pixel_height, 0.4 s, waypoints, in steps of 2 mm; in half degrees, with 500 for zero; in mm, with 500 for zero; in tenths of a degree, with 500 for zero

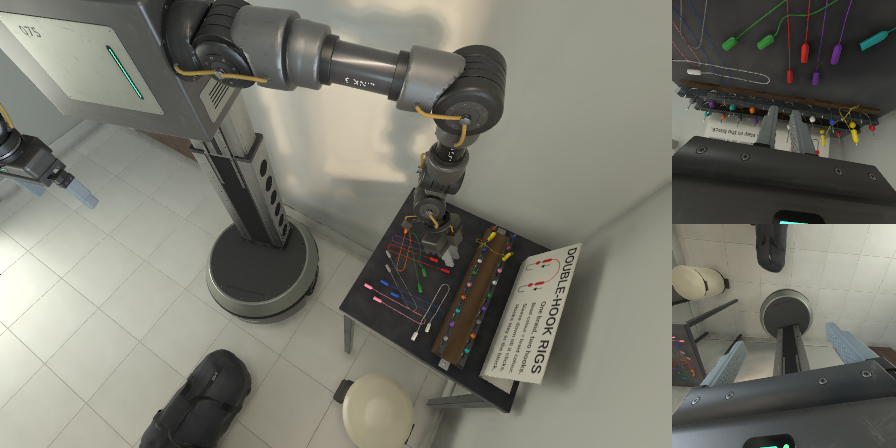R -532 501 355, 0 100 0, -97 0 25, 110. L 291 822 355, 42 84 -34, 63 0 78, 18. Base. Camera 1689, -2 87 49, 100 3 0

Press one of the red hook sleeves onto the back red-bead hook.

R062194594 L449259427500501500506
